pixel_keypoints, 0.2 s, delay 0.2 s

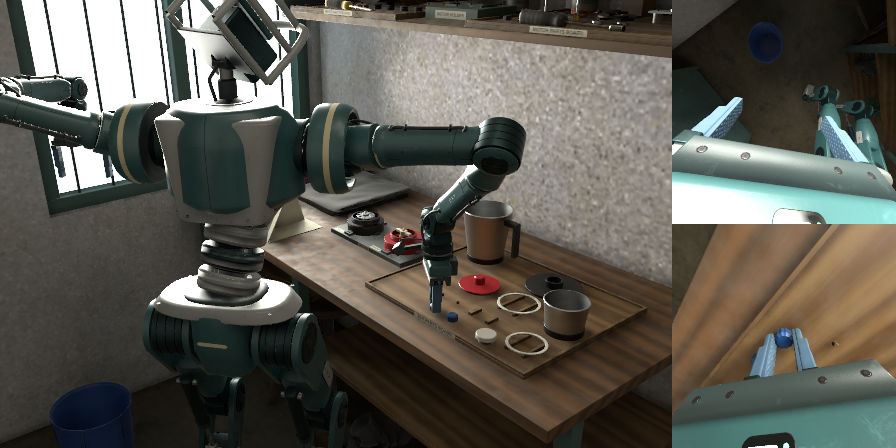R 227 182 1535, 3 93 38, -1 -38 93, 24. L -629 -130 1683, 2 93 37, 100 0 -8, 110. Base. Camera 779, -3 -93 -38

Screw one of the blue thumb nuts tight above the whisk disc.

R593515512593589519590583504 L242352500 B500500500
